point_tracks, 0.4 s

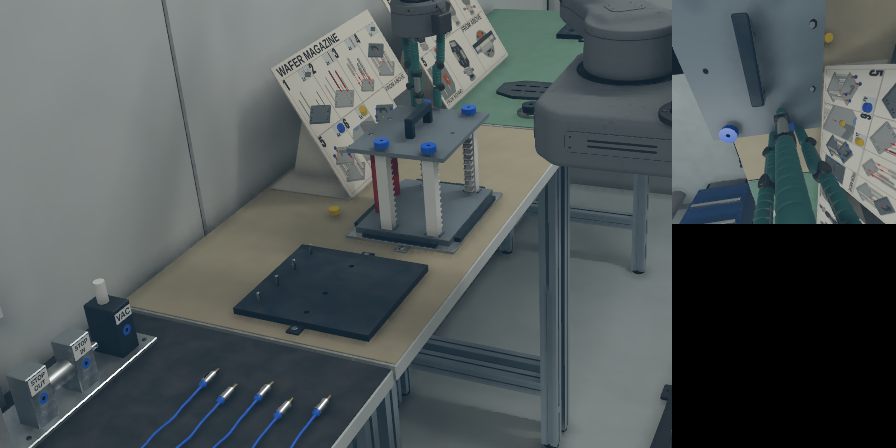R 167 -232 1895, 10 89 45, -98 16 -9, 35. Base. Camera 841, -10 -89 -45
0: (419.1, 39.3, 1.841)
1: (437.4, 98.5, 1.898)
2: (409.0, 102.8, 1.893)
base: (0.000, 0.000, 0.000)

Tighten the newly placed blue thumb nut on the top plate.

0: (418.9, 39.3, 1.841)
1: (432.9, 99.1, 1.897)
2: (413.2, 102.1, 1.893)
